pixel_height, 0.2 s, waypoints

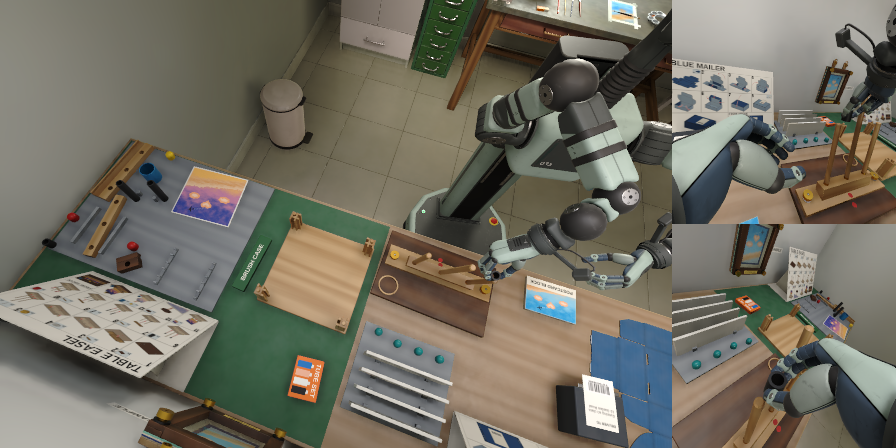R 382 694 198, 1 95 -31, -99 5 12, 15, tips 12 25 104, 20 52 105, 4 53 105, -8 36 47. L 610 700 222, -83 49 28, 33 2 94, 20, tips 12 -23 105, 18 -55 105, 3 -55 105, -10 -56 102. Base. Camera 962, 3 91 42, 100 -3 0

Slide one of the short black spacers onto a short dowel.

R495276266501500500485t501512497i499494498m500494498r500500500 L587266262500500500499t500500500i500500500m500501500r500500500 B500500500
